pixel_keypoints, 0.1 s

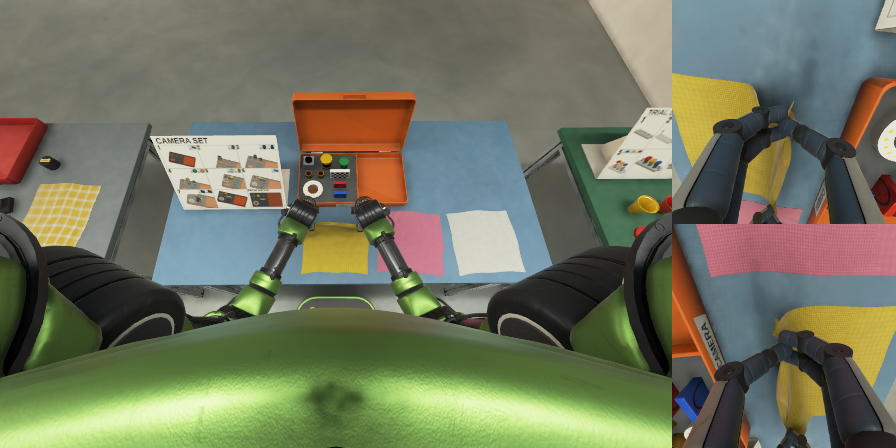R 97 1 965, 0 40 92, 2 92 -40, 0, tips 0 0 140, 12 3 144, -12 3 144. L -99 -1 967, 0 40 92, -2 -92 40, 0, tips 0 2 141, 12 -5 144, -12 -2 143. Base. Head 0 69. Camera 953, 0 -36 -93

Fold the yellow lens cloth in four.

R529481480524499483524506483t500513492i500487493m500488494 L469482480t500486491i500514493m500511494 B500500500 E500499
